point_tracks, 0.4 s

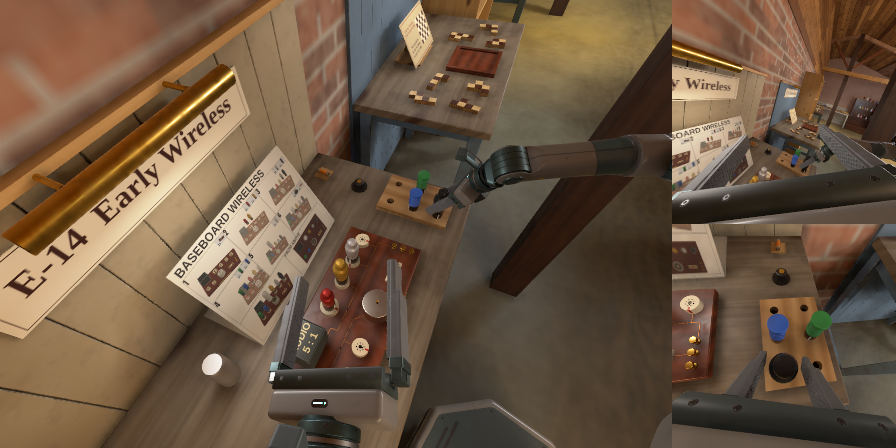R 300 -64 927, -33 26 91, 65 -64 41, 63. L 11 75 420, 11 -76 64, 88 -22 -42, 128. Base. Camera 800, -7 -59 -81
0: (464.7, 186.8, 0.818)
1: (428.8, 210.2, 0.910)
2: (443.3, 193.1, 0.944)
10: (333.4, 375.1, 0.343)
11: (396.6, 270.5, 0.389)
12: (297.5, 286.7, 0.451)
base: (0.000, 0.000, 0.000)

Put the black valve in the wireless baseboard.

0: (464.5, 187.1, 0.818)
1: (432.2, 206.1, 0.918)
2: (439.7, 197.2, 0.936)
10: (333.5, 375.1, 0.344)
11: (396.6, 270.5, 0.389)
12: (297.5, 286.6, 0.451)
